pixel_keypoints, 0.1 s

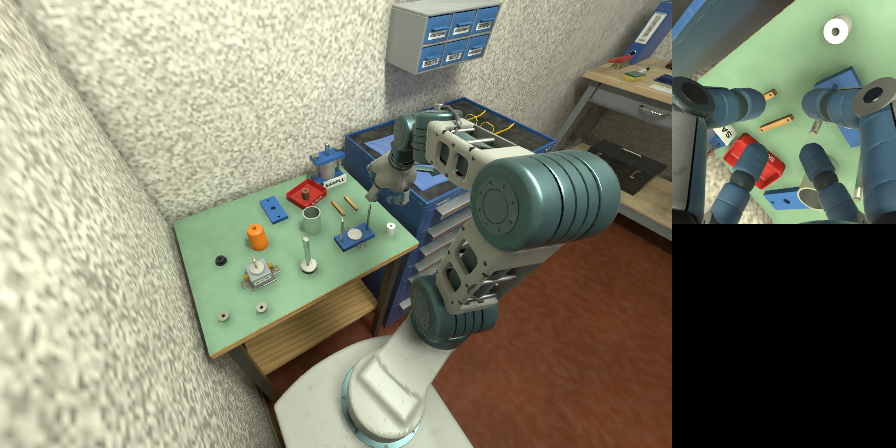R 134 -94 769, -8 32 94, -76 59 -27, 44, tips 0 -32 158, 31 0 158, 0 31 158, -31 0 158. Base. Camera 1533, 0 -67 -74

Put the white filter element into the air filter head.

R571440511567459509548479510t500500500i500500500m500501500r500500500
